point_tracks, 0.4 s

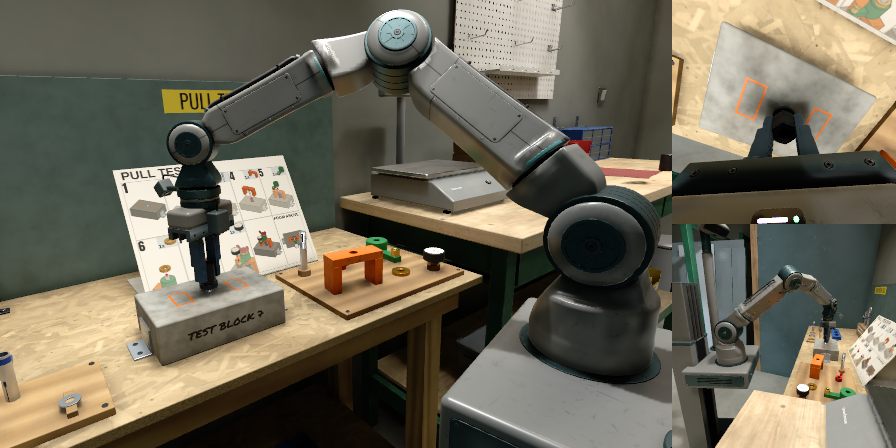R -226 84 726, 1 96 26, 40 -25 88, 24. Base. Camera 355, -2 -97 -25
0: (199.7, 204.3, 0.695)
1: (198.0, 275.4, 0.707)
2: (214.7, 266.7, 0.745)
base: (0.000, 0.000, 0.000)

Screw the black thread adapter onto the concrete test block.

0: (199.1, 204.7, 0.693)
1: (200.1, 272.0, 0.722)
2: (212.0, 270.8, 0.727)
